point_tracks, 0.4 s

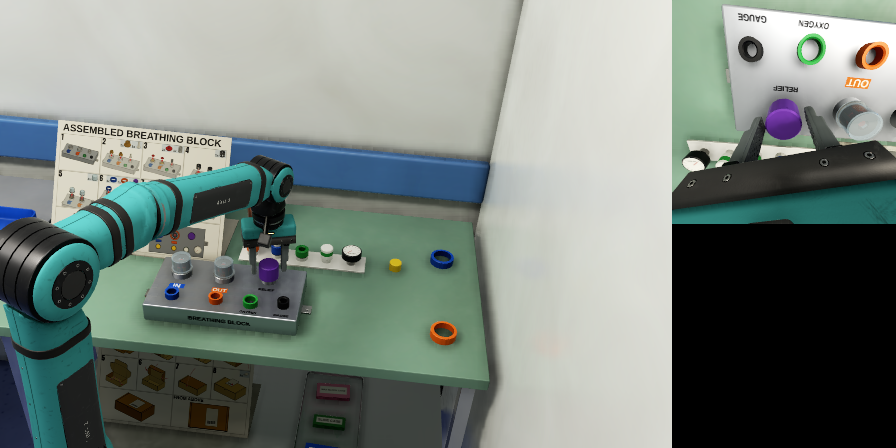R -148 93 1531, -5 82 57, -97 8 -21, 55. Base. Camera 1845, 5 -82 -57
0: (267.5, 220.5, 1.462)
1: (284.5, 263.6, 1.539)
2: (250.6, 266.9, 1.523)
base: (0.000, 0.000, 0.000)

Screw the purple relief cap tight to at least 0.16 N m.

0: (267.5, 220.3, 1.462)
1: (275.9, 255.9, 1.559)
2: (258.9, 274.5, 1.503)
